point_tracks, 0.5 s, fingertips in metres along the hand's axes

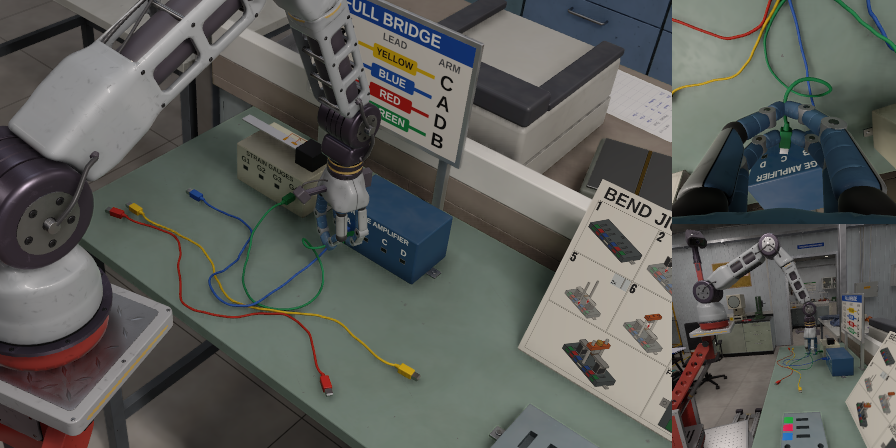R 4 25 1577, -7 76 64, -50 -58 64, 0, tips 18 -4 147, 18 6 147, -18 14 146, -18 -10 145. Base. Camera 1141, 6 -76 -64
0: (342.3, 183.0, 1.500)
1: (340.2, 240.5, 1.571)
2: (334.5, 233.8, 1.583)
3 thumb: (0.018, -0.004, 0.147)
4 index: (0.018, 0.006, 0.147)
5 middle: (-0.018, 0.014, 0.146)
6 ring: (-0.018, -0.010, 0.145)
base: (0.000, 0.000, 0.000)

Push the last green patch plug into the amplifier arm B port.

0: (345.0, 193.4, 1.544)
1: (344.4, 248.2, 1.616)
2: (335.8, 243.1, 1.625)
3 thumb: (0.018, 0.028, 0.126)
4 index: (0.018, -0.036, 0.114)
5 middle: (-0.018, -0.027, 0.119)
6 ring: (-0.018, 0.028, 0.119)
base: (0.000, 0.000, -0.001)
